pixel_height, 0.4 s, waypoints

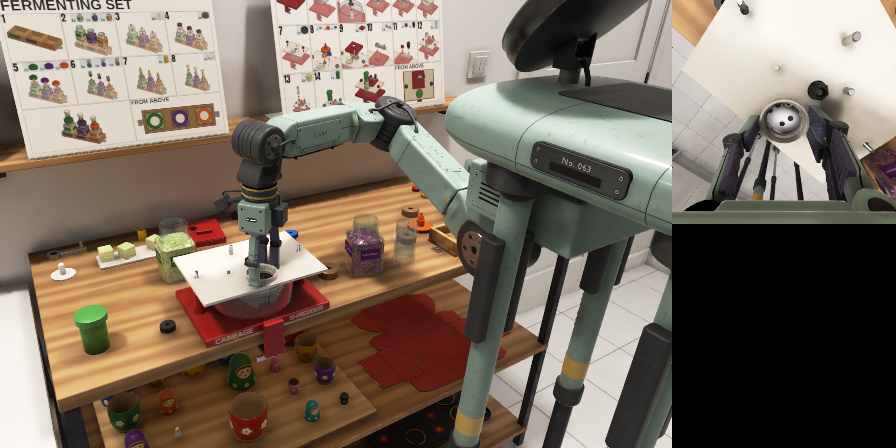R -125 520 864, -1 100 0, 24 0 97, 60. Base. Camera 632, 1 44 90, 100 -3 0

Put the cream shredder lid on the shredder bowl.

R261268111500500499510 B500500500
